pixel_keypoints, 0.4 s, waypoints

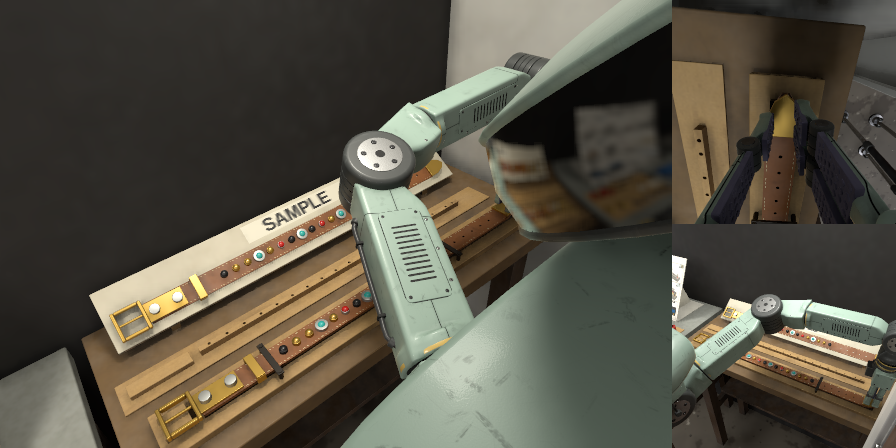R 344 -53 907, 8 79 60, 66 41 -63, 19. Base. Camera 576, -8 -79 -60

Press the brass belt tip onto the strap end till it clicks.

R679381501662456499676465504 B500500500
